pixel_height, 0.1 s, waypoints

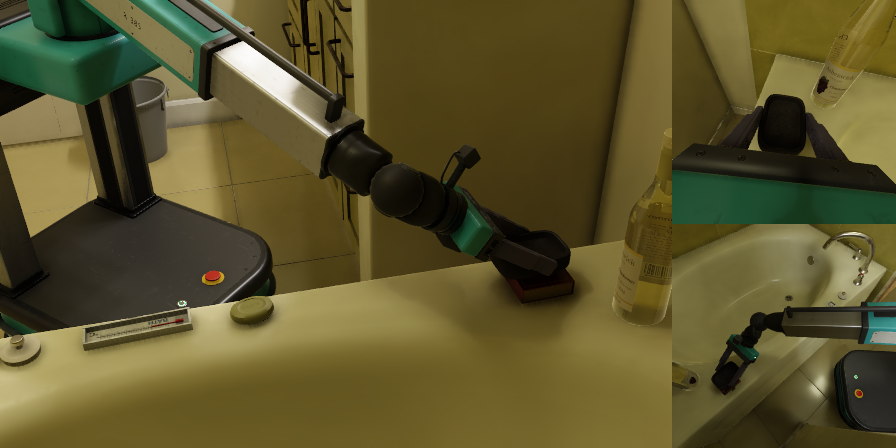R 267 746 996, 78 58 23, 28 1 -96, 78. Camera 814, -2 57 82, 100 4 0

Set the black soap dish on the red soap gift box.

R534248068500500500490
